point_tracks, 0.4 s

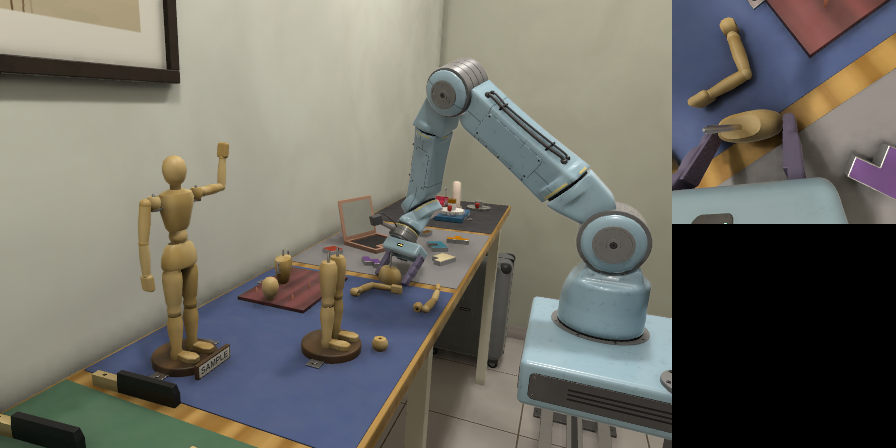R 108 112 1168, -54 80 -27, -65 -19 74, 72. Base. Camera 1223, 2 -97 -24
0: (406.0, 229.8, 1.201)
1: (395.1, 275.7, 1.135)
2: (367.2, 265.6, 1.202)
base: (0.000, 0.000, 0.000)

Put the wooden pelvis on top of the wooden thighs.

0: (405.5, 231.4, 1.198)
1: (388.0, 275.0, 1.147)
2: (372.2, 269.2, 1.185)
